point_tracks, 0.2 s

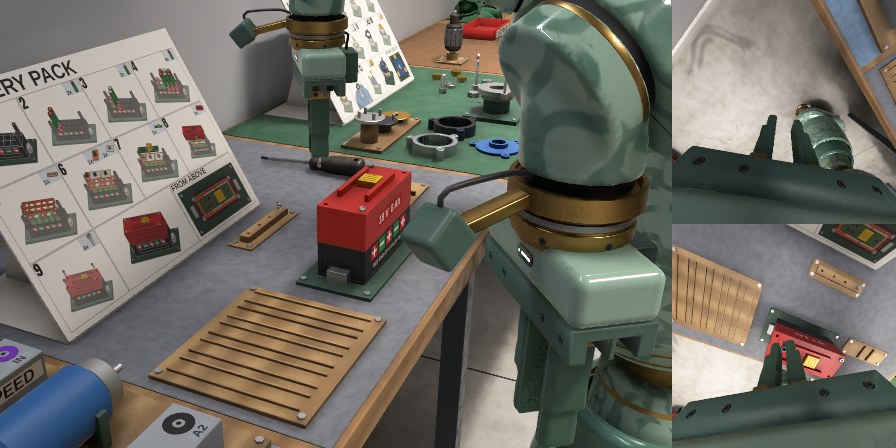R -21 -96 903, 1 91 42, -17 -42 89, 8. L 125 111 449, 0 90 43, -19 -42 89, 21. Base. Camera 467, 0 -91 -42
0: (316.2, 43.4, 0.852)
1: (319.5, 147.2, 0.890)
2: (316.1, 139.7, 0.915)
10: (569.3, 227.3, 0.398)
11: (528.5, 386.2, 0.467)
12: (558.9, 430.1, 0.431)
base: (0.000, 0.000, 0.000)

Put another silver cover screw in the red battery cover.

0: (322.6, 60.6, 0.848)
1: (327.2, 162.7, 0.890)
2: (320.3, 157.5, 0.907)
10: (569.0, 226.4, 0.398)
11: (528.2, 385.2, 0.468)
12: (558.5, 429.1, 0.431)
